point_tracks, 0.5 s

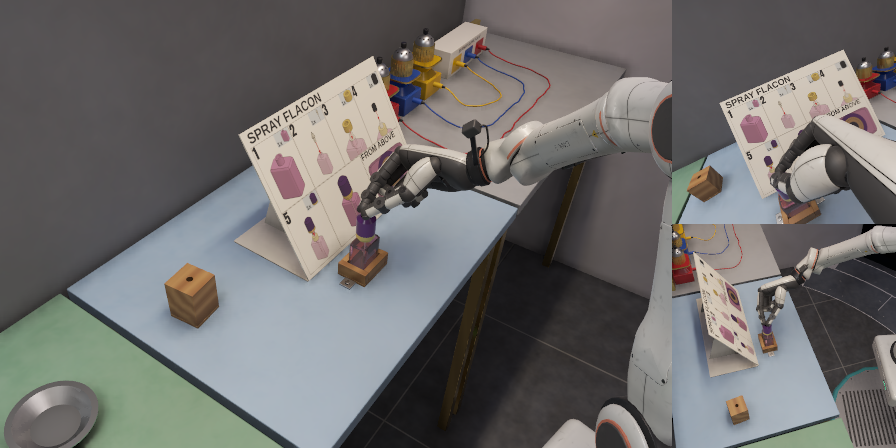R 60 -28 1078, -75 66 11, -37 -55 75, 0, tips 26 57 177, 25 74 177, 9 62 98, -14 57 88, -30 57 79. Camera 800, 2 -78 -63
0: (419.5, 162.6, 1.065)
1: (370.8, 210.2, 1.071)
2: (366.2, 204.3, 1.086)
3: (0.026, 0.057, 0.177)
4: (0.025, 0.074, 0.177)
5: (0.009, 0.062, 0.098)
6: (-0.014, 0.057, 0.088)
7: (-0.030, 0.057, 0.079)

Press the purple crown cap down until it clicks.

0: (418.6, 171.6, 1.073)
1: (371.1, 219.6, 1.079)
2: (366.5, 213.8, 1.095)
3: (0.024, 0.075, 0.170)
4: (0.026, 0.060, 0.171)
5: (0.009, 0.062, 0.090)
6: (-0.015, 0.059, 0.081)
7: (-0.030, 0.059, 0.073)
